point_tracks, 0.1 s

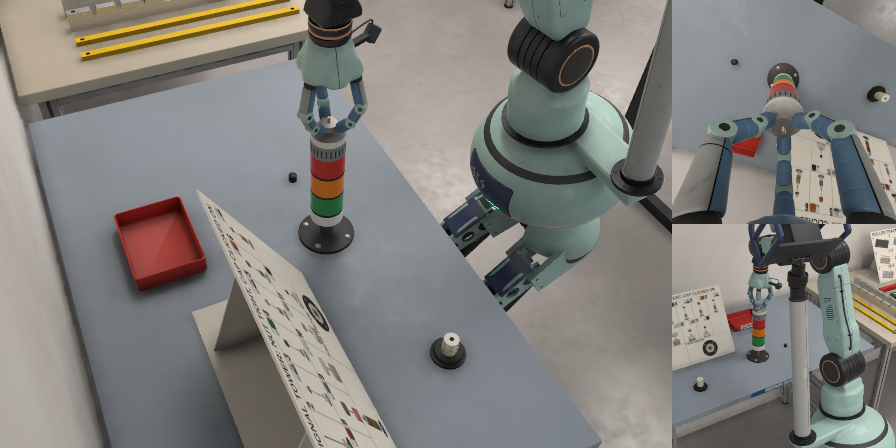R -11 -155 1053, -2 67 74, 28 71 -64, 21, tips 0 -19 146, 15 10 146, -16 9 146. Base. Camera 1712, 2 -67 -74
0: (328.7, 53.3, 0.965)
1: (324.0, 112.5, 1.067)
2: (331.5, 129.3, 1.040)
3: (0.000, -0.019, 0.146)
4: (0.015, 0.010, 0.146)
5: (-0.016, 0.009, 0.146)
base: (0.000, 0.000, 0.000)

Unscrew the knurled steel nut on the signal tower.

0: (328.2, 52.6, 0.964)
1: (321.2, 115.9, 1.059)
2: (333.4, 124.1, 1.047)
3: (0.000, -0.004, 0.139)
4: (-0.001, -0.005, 0.135)
5: (0.001, -0.002, 0.136)
